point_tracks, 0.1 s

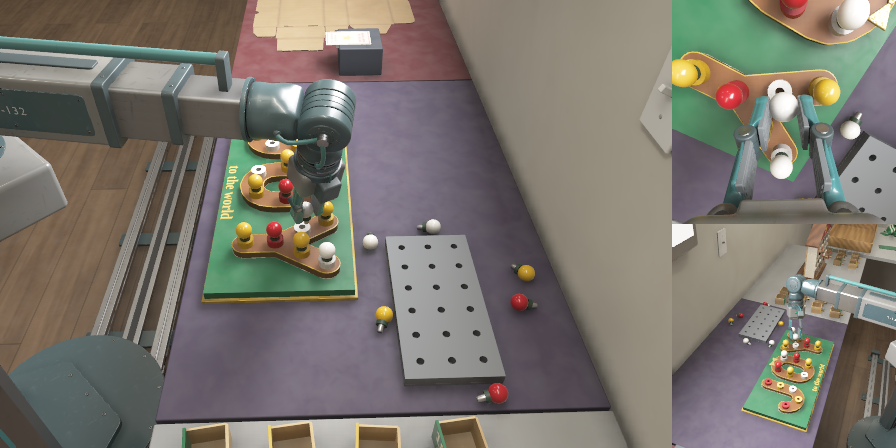R -47 -24 903, -16 50 85, 85 -37 38, 24. Base. Camera 1457, 0 -73 -69
0: (315.5, 165.0, 0.801)
1: (294.2, 213.2, 0.895)
2: (317.8, 203.5, 0.911)
base: (0.000, 0.000, 0.000)

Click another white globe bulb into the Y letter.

0: (311.8, 167.6, 0.805)
1: (296.3, 211.1, 0.905)
2: (307.0, 206.8, 0.912)
